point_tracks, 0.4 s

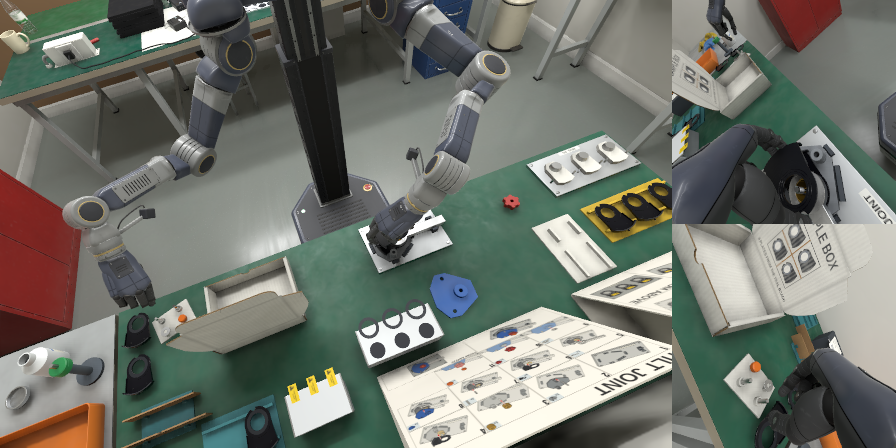R -459 179 753, -13 69 71, 70 57 -43, 10, tips 15 29 125, 15 64 125, 6 44 75, -10 40 66, -21 39 59. L 145 20 798, 20 46 86, 94 -32 -4, 82, tips 15 2 124, 24 -96 126, 6 -95 125, -10 -43 56, -22 -42 51. Base. Camera 778, -11 -51 -85
0: (129.7, 267.3, 0.668)
1: (143.8, 292.3, 0.759)
2: (149.1, 300.5, 0.747)
3: (0.015, 0.029, 0.125)
4: (0.015, 0.064, 0.125)
5: (0.006, 0.044, 0.075)
6: (-0.010, 0.040, 0.066)
7: (-0.021, 0.039, 0.059)
10: (389.1, 207.3, 0.694)
11: (410.3, 224.5, 0.796)
12: (372.5, 237.3, 0.800)
13: (0.015, 0.002, 0.124)
14: (0.024, -0.096, 0.126)
15: (0.006, -0.095, 0.125)
16: (-0.010, -0.043, 0.056)
17: (-0.022, -0.042, 0.051)
base: (0.000, 0.000, 0.000)

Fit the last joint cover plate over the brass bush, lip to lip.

0: (132.5, 287.4, 0.682)
1: (145.6, 310.0, 0.773)
2: (150.8, 318.4, 0.760)
3: (0.014, 0.029, 0.125)
5: (0.006, 0.043, 0.075)
7: (-0.021, 0.040, 0.059)
10: (389.2, 211.5, 0.710)
11: (407.1, 229.0, 0.811)
12: (375.4, 239.7, 0.815)
13: (0.015, -0.007, 0.125)
14: (0.024, -0.093, 0.126)
15: (0.006, -0.090, 0.125)
